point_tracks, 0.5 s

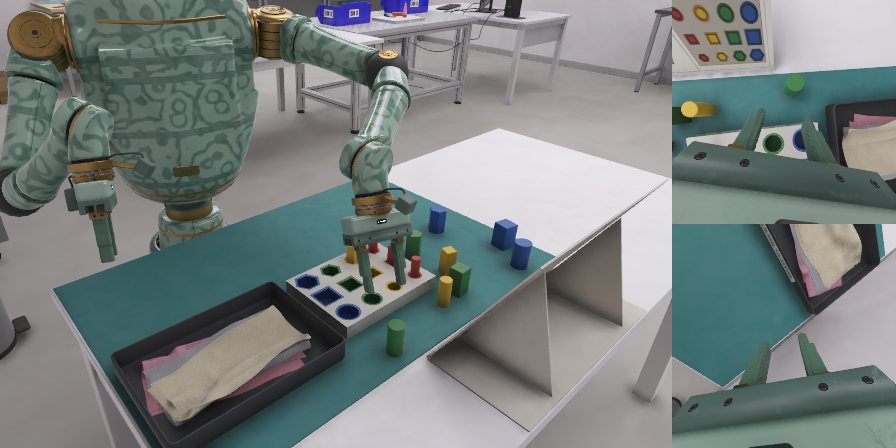R -381 47 846, 11 98 19, 32 14 -94, 39. L 84 100 873, 16 98 10, -92 18 -35, 51. Base. Camera 1367, 1 -87 -49
0: (93.5, 179.9, 0.824)
1: (109.3, 247.7, 0.874)
2: (105.8, 254.5, 0.819)
10: (373.3, 212.2, 0.861)
11: (365.2, 285.2, 0.860)
12: (401.7, 276.1, 0.885)
base: (0.000, 0.000, 0.000)

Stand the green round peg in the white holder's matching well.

0: (93.4, 179.9, 0.824)
1: (109.2, 247.6, 0.874)
2: (105.8, 254.5, 0.819)
10: (385.0, 235.3, 0.806)
11: (380.3, 314.1, 0.802)
12: (417.1, 301.5, 0.831)
